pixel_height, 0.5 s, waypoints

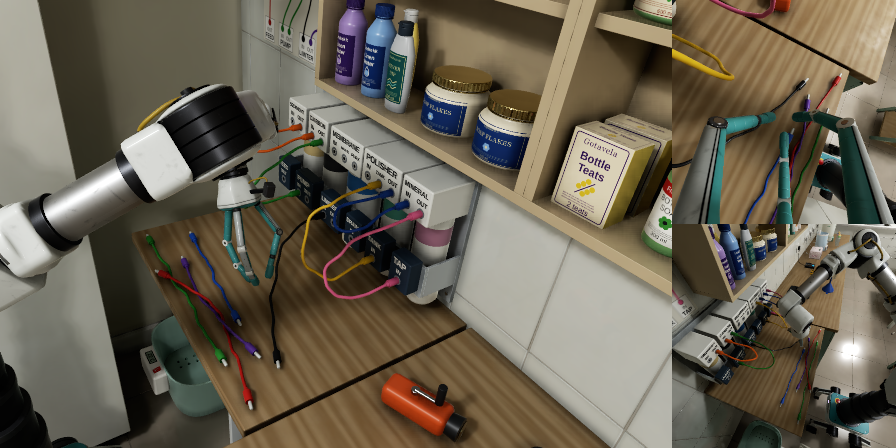R -106 667 825, 26 90 -35, -87 6 -48, 29, tips 0 -21 200, 18 11 200, -18 11 200. Base. Camera 780, 4 54 84, 100 -8 0

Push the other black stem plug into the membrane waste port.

R276320068479539488501t500501500i500500500m500500500 B500500500
